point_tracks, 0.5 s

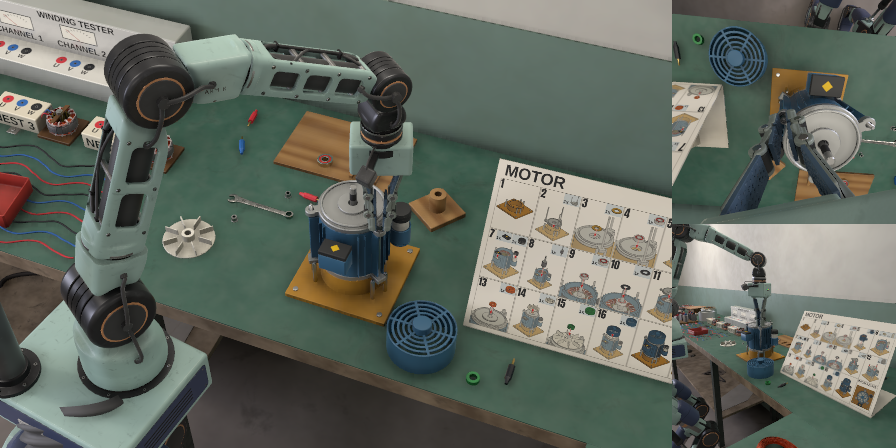R 71 -10 1594, 2 69 73, -100 -2 4, 9. Camera 1358, -2 -69 -73
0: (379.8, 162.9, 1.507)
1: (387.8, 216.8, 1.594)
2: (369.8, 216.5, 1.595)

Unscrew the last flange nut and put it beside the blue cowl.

0: (380.0, 163.0, 1.507)
1: (384.5, 215.1, 1.597)
2: (373.3, 218.6, 1.592)
